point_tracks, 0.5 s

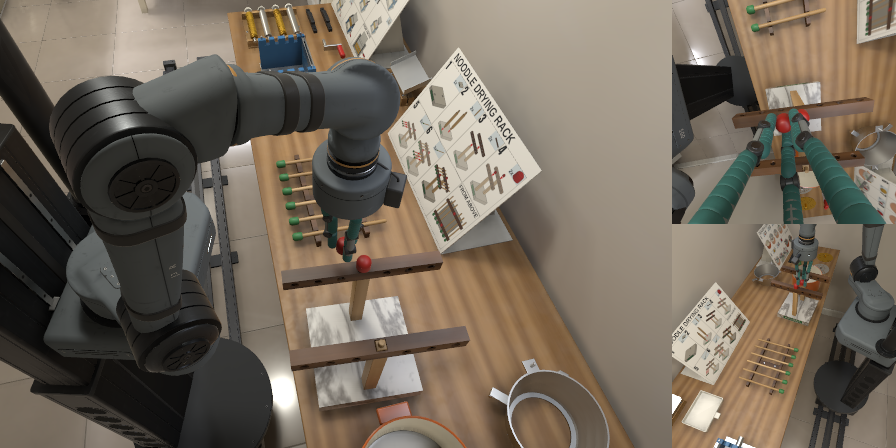R 14 32 714, -3 56 83, 72 -56 41, 24. Base. Camera 900, 3 -58 -82
0: (347.7, 197.9, 0.614)
1: (333.7, 251.1, 0.705)
2: (353.0, 235.3, 0.723)
base: (0.000, 0.000, 0.000)

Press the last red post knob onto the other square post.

0: (385.3, 266.5, 0.547)
1: (370.1, 310.9, 0.642)
2: (379.5, 302.2, 0.650)
